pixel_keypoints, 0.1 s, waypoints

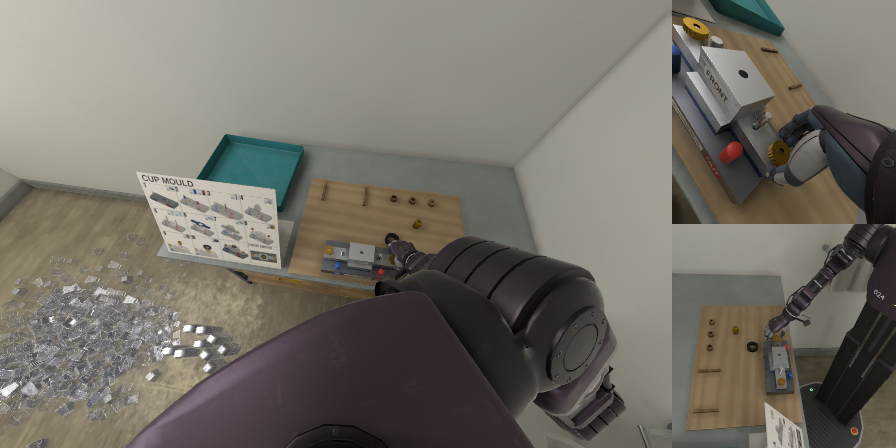R 184 112 716, 1 47 88, -19 -87 46, 41, tips 11 12 104, 17 66 105, 3 65 106, -10 65 102, -23 66 92. Base. Head -28 62. Camera 770, 0 -47 -88

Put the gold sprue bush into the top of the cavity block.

R566529500558562503553540497t500500500i500499500m501499500r500500500l500500500 B500500500 E504500
